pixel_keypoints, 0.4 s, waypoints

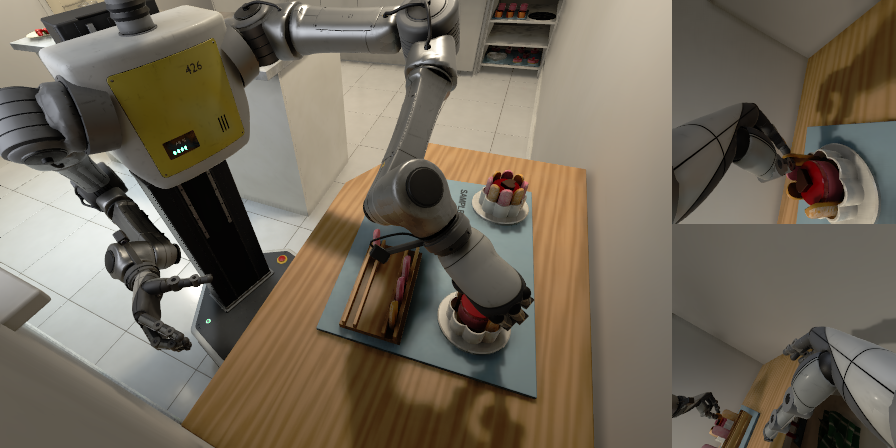R -261 149 606, 99 0 -17, -11 76 -64, 104, tips 9 -10 133, 25 112 135, 7 113 135, -11 113 131. L 242 129 494, 56 47 68, -40 -56 72, 0, tips 17 -39 134, 18 -62 135, 7 -47 75, -11 -45 66. Base. Camera 1420, -9 -69 -72

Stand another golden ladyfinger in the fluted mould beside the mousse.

R299616500 L639591501655624504665639504t500496499i500503499m500500500r500500500 B500500500
